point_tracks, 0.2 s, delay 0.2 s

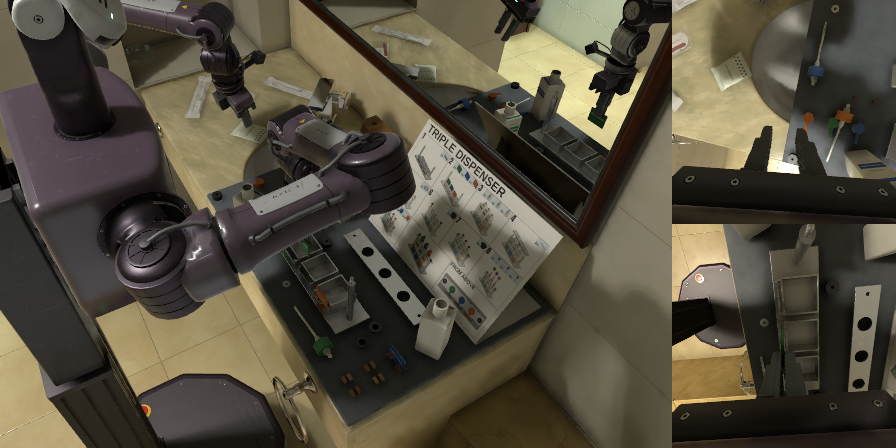R -70 25 1216, -1 68 73, 87 -36 35, 3. L -226 -261 1402, 9 44 89, 58 70 -41, 27. Base. Camera 1080, 1 -68 -73
0: (300.2, 193.9, 1.129)
1: (297.2, 236.6, 1.212)
2: (306.7, 232.7, 1.220)
10: (229.9, 84.4, 1.295)
11: (247.5, 122.5, 1.392)
12: (237.7, 110.5, 1.411)
base: (0.000, 0.000, 0.000)

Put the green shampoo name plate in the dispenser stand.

0: (286.4, 194.3, 1.200)
1: (285.1, 234.1, 1.285)
2: (293.0, 230.8, 1.292)
10: (229.5, 84.4, 1.294)
11: (247.3, 122.5, 1.392)
12: (237.4, 110.5, 1.411)
